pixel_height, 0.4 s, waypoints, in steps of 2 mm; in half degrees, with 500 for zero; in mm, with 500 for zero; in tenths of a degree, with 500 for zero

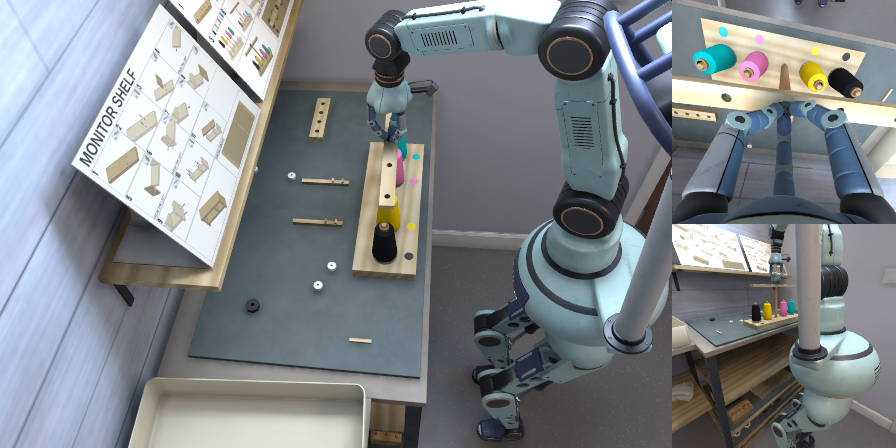R 52 909 956, 0 100 0, -47 0 -88, 8, tips 0 -10 148, 13 8 148, -9 5 148. Base. Camera 2053, -6 79 61, 100 8 0

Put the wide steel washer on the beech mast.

R389134568500500500492t500512494i487491492m515492491 B500500500
